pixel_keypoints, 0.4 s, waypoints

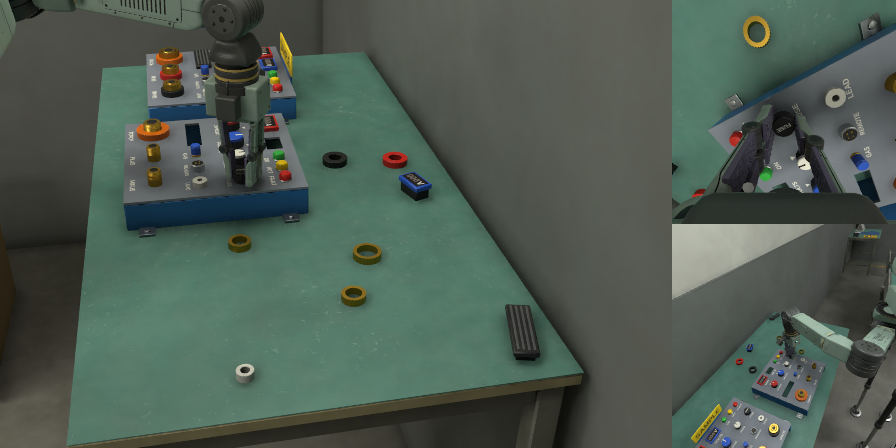R -145 -86 1269, -1 85 52, -96 -16 24, 25. Base. Camera 664, 1 -85 -52

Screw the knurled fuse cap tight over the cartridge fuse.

R402309500410424493402408507 B500500500
